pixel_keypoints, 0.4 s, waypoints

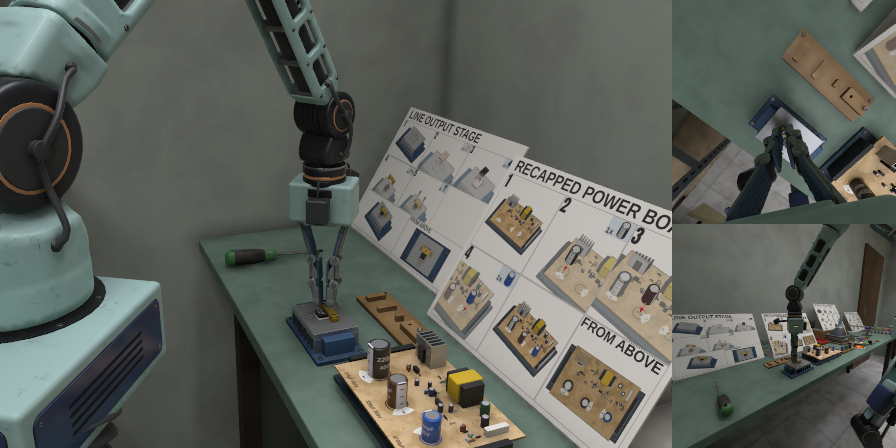R -18 106 1044, -1 94 33, 98 8 -20, 7. Base. Camera 522, 1 -94 -34

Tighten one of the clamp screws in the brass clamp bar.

R487491500475596501499601498 B500500500
